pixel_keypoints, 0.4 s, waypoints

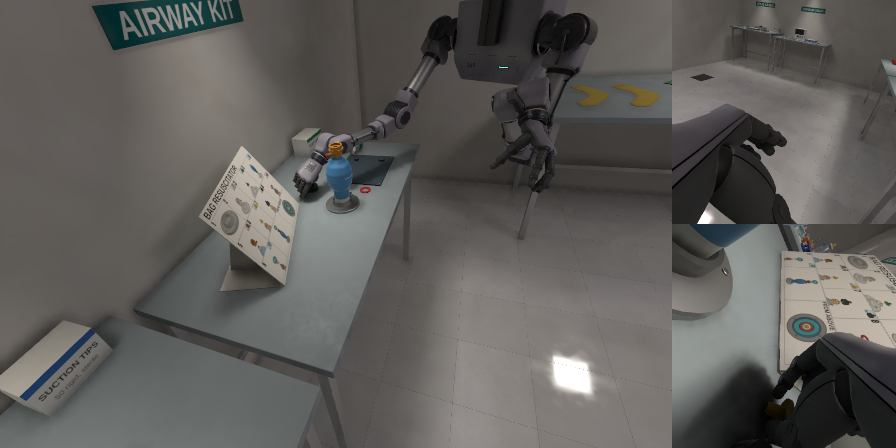R -131 -122 1249, -39 70 60, -37 48 -80, 11, tips 14 28 124, 22 65 126, 5 44 75, -11 40 66, -27 37 59. L 435 -122 759, -52 80 28, -39 -52 76, 96, tips 15 12 123, 26 -105 124, 5 -106 125, -16 -106 122, -40 -102 103. Base. Camera 654, -12 -79 -60

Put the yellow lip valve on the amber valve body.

R477419501468452497466456505t501508500i500491500m500499500r500500500l500500501 L710359500 B499500500
